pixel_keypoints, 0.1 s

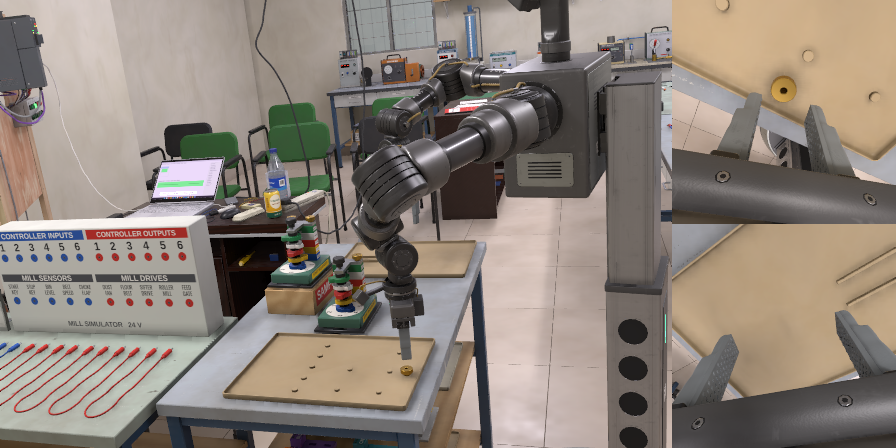R 194 -16 2144, 12 96 27, -81 -7 58, 86. L 146 260 1520, 12 95 28, 4 -28 96, 39. Base. Camera 746, -12 -95 -27

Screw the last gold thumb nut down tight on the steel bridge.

L563608501 B500500500
